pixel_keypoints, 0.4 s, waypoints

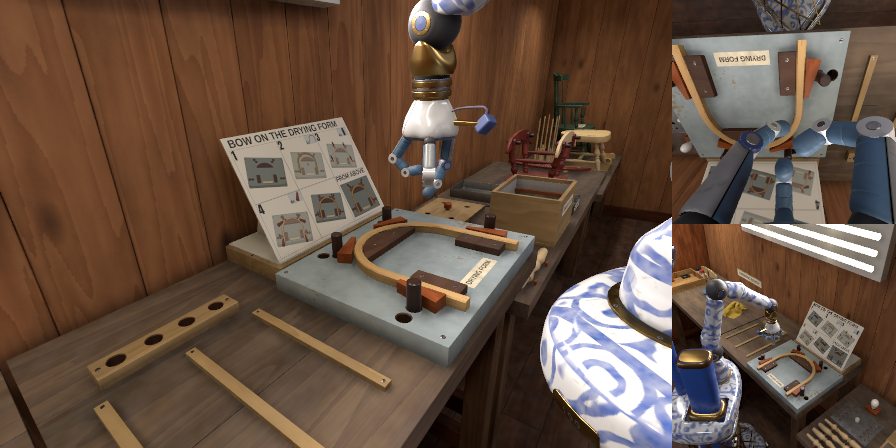R 157 -60 628, 6 91 41, -95 18 -26, 9, tips 0 0 147, 17 9 108, -16 9 108. Base. Camera 414, -6 -93 -37

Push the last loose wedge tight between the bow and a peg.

R600335496603442492588446490t500499500i500500500m500500500 B500500500
